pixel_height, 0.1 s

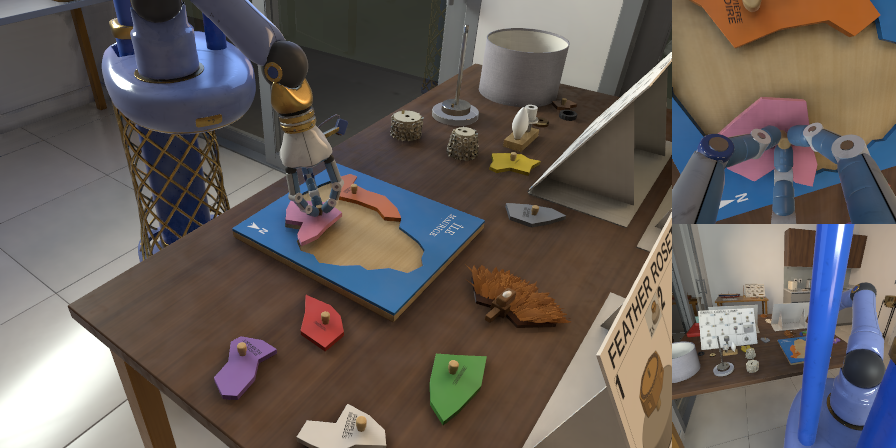R -32 547 817, 20 97 -12, 24 -16 -96, 8, tips 0 -12 146, 11 6 146, -10 5 147. Base. Camera 602, 0 58 81, 100 0 0

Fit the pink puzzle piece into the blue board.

R318207051500500500492t500506497i491496495m512494493
